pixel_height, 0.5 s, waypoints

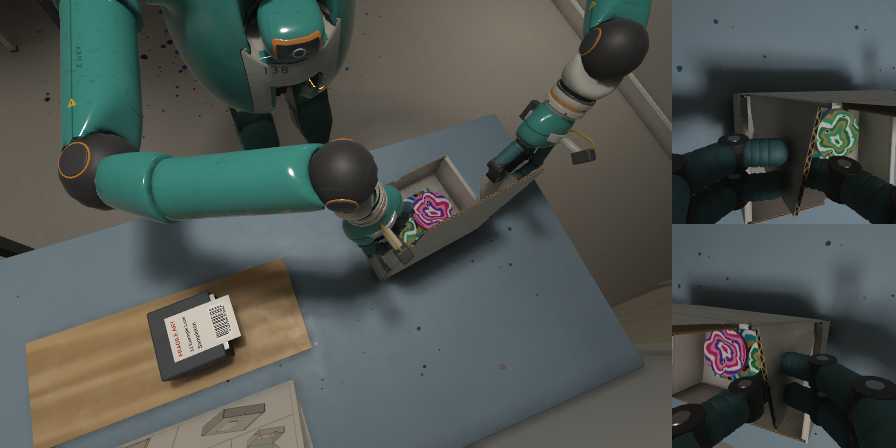R 109 547 182, 38 93 3, -74 32 -59, 0, tips 0 -10 144, 12 5 146, -12 6 146. L 314 559 294, -24 92 -31, -85 -35 -39, 1, tips 0 12 130, 12 -6 129, -12 -6 131. Base. Camera 742, 4 94 34, 100 -4 0

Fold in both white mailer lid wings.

R387223182490520492500t500518490i500486493m500485493 L485174171489477497499t500486490i500508498m500511493
